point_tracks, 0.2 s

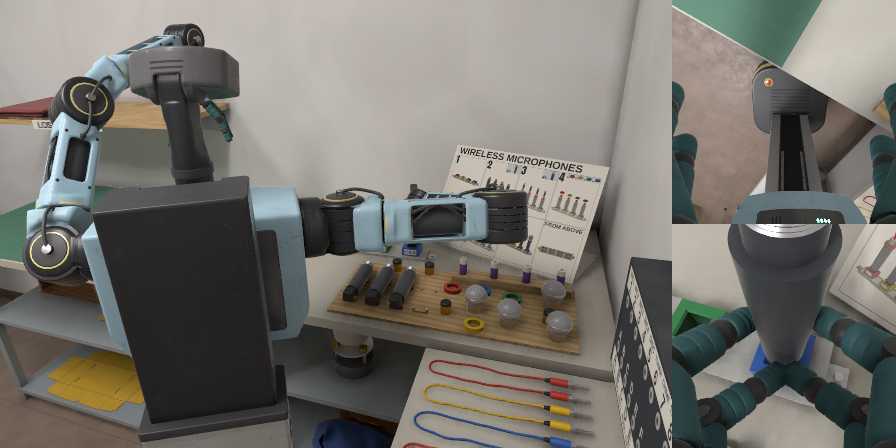R 213 13 1353, 10 24 97, 99 -3 -10, 28, tips 18 -22 130, 19 22 131, -19 6 126, -19 -4 126. L -325 -209 1174, 6 91 40, 99 -11 11, 112, tips 19 66 131, 19 -66 131, -19 -66 131, -19 66 131. Base. Camera 1441, -6 -91 -40
0: (414.2, 216.9, 1.237)
1: (403.1, 228.1, 1.355)
2: (420.5, 227.5, 1.350)
3: (0.018, -0.022, 0.130)
4: (0.019, 0.022, 0.131)
5: (-0.019, 0.006, 0.126)
6: (-0.019, -0.004, 0.126)
10: (191.1, 85.1, 1.125)
11: (227.6, 133.8, 1.181)
12: (172.0, 138.9, 1.166)
13: (0.019, 0.066, 0.131)
14: (0.019, -0.066, 0.131)
15: (-0.019, -0.066, 0.131)
16: (-0.019, 0.066, 0.131)
base: (0.000, 0.000, 0.000)

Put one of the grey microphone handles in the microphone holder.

0: (414.5, 219.1, 1.239)
1: (406.0, 230.0, 1.357)
2: (418.1, 229.6, 1.354)
3: (0.019, 0.001, 0.121)
4: (0.019, -0.015, 0.111)
5: (-0.019, -0.011, 0.116)
6: (-0.019, 0.013, 0.115)
10: (191.0, 85.2, 1.125)
11: (227.6, 133.8, 1.181)
12: (172.0, 139.0, 1.166)
